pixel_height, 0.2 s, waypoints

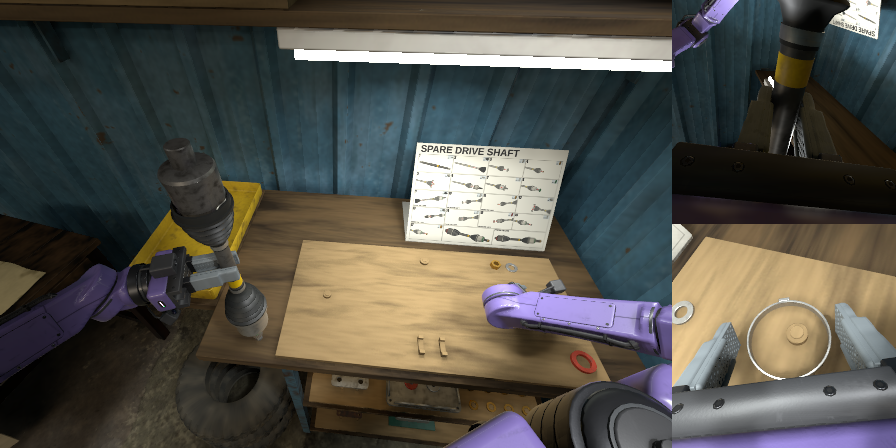R 504 678 386, 75 58 33, 41 0 -91, 94. L -184 424 319, 97 -1 25, -25 0 97, 25. Base. Head -23 45. Camera 714, 0 71 71, 100 0 0

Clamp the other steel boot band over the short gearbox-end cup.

R537306034500500500500 L230265290500500500490 B500500500 E500500
